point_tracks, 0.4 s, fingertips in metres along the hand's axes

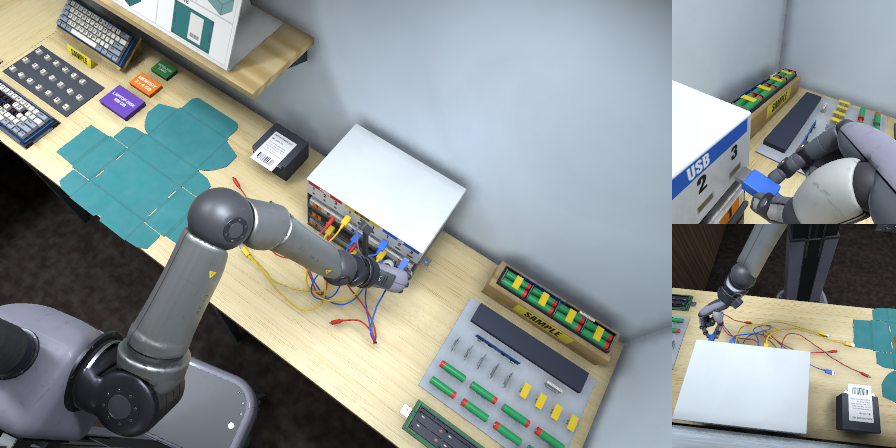R 145 97 1017, 30 -13 94, 85 49 -20, 5, tips 15 27 104, 14 51 106, 6 38 53, -8 36 47. Base. Camera 1130, 5 -45 -89
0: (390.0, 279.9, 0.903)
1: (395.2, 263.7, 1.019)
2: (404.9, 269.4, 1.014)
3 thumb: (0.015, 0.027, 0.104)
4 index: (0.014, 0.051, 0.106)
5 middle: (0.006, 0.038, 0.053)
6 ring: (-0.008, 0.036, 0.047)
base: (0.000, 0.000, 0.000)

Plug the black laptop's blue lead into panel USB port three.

0: (391.2, 276.4, 0.904)
1: (397.0, 262.2, 1.020)
2: (404.9, 266.7, 1.016)
3 thumb: (0.015, 0.037, 0.101)
4 index: (0.015, 0.040, 0.102)
